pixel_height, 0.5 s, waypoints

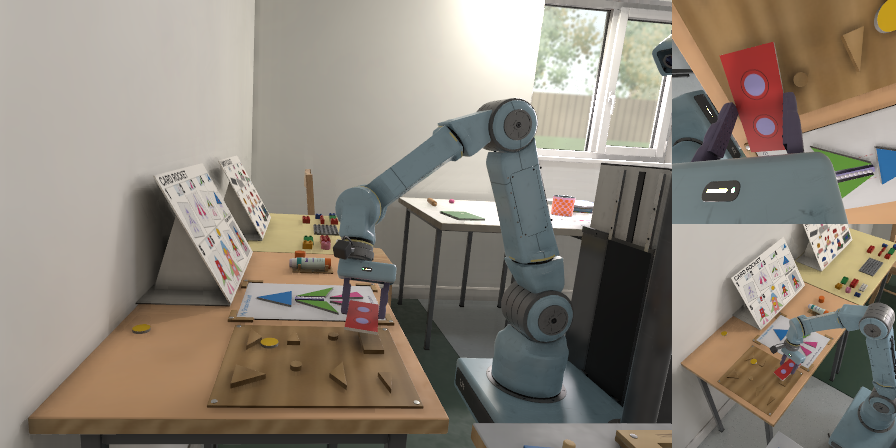R 40 295 739, -9 88 -46, -99 -4 11, 55. Base. Camera 349, 1 19 98, 100 -6 0

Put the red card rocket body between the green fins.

R325280063499599508494 B500500500
